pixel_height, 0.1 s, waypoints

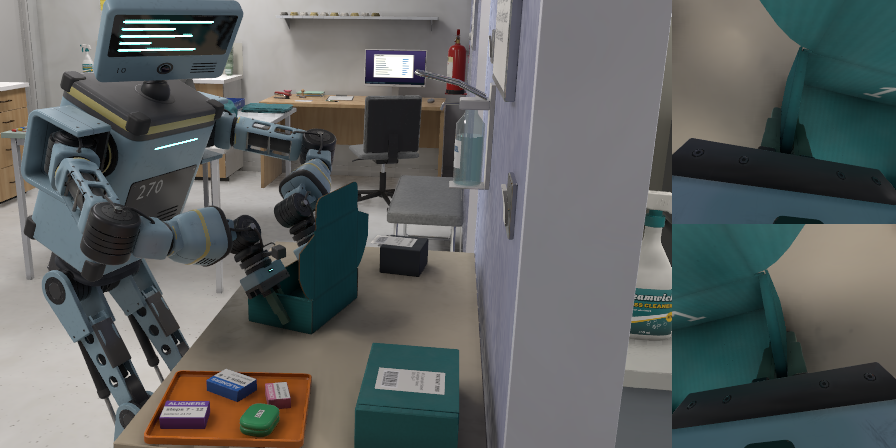R -102 643 1490, 50 83 -25, -44 0 -90, 9. L 1 643 1700, 50 83 -24, -43 0 -90, 10. Base. Camera 672, 0 28 96, 100 -1 0

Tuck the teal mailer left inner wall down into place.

R286317026499499498491 L334289010499500498498 B500499500
